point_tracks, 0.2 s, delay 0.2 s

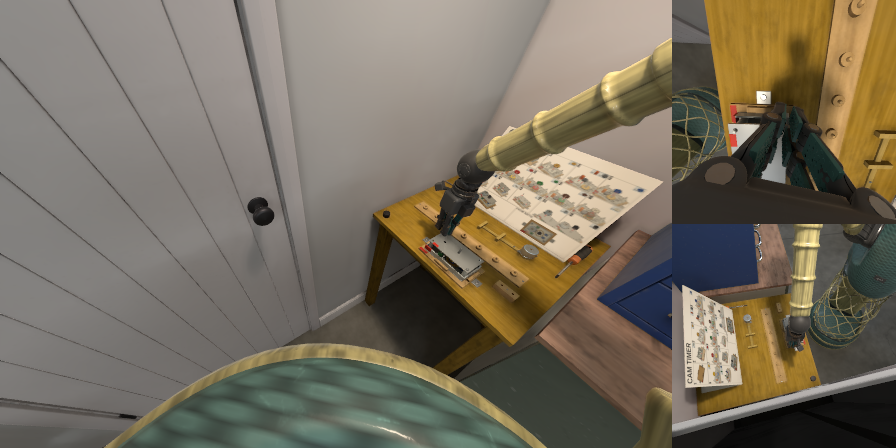R 363 10 748, 0 68 73, 96 -21 20, 8. Camera 1413, 0 -70 -72
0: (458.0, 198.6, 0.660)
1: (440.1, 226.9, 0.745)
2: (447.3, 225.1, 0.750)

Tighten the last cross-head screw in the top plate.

0: (461.6, 198.8, 0.660)
1: (443.8, 224.9, 0.752)
2: (451.6, 228.1, 0.741)
